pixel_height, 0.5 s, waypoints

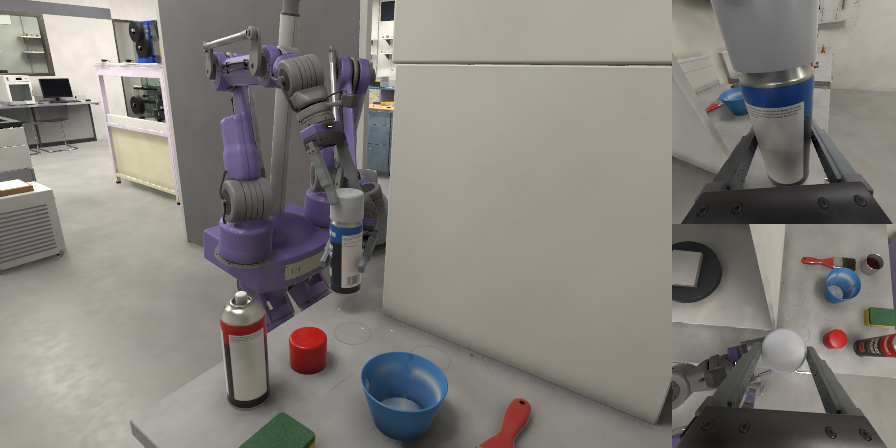R 21 229 773, 36 89 -29, -62 0 -78, 65. L 18 366 754, -28 26 -92, -96 0 29, 65. Camera 476, 0 35 94, 100 -1 0

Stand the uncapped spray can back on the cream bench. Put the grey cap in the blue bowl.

R345174283500500500491 L342262111500500500490
